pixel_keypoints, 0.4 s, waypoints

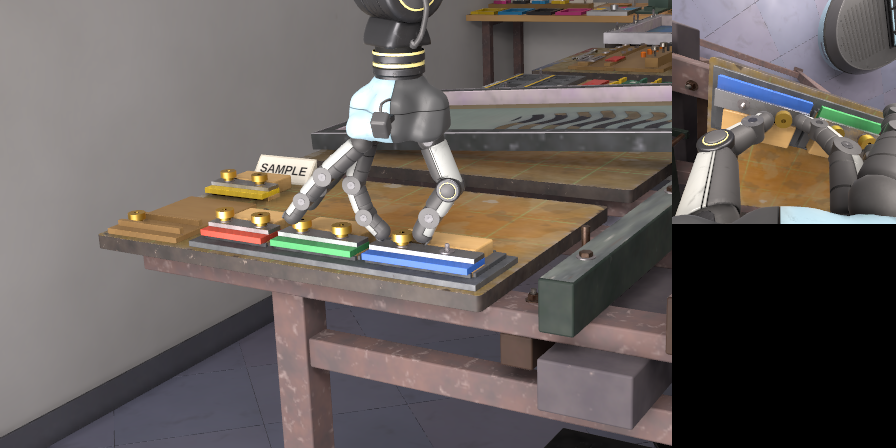R 77 -1 1316, 3 96 29, -95 -6 32, 27, tips 0 -26 176, 30 124 157, 0 24 178, -30 125 157. Base. Camera 431, -6 -96 -28

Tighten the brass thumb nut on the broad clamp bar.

R562347500584495507545499493t500500499i500500500m500500500r500500500 B500500500
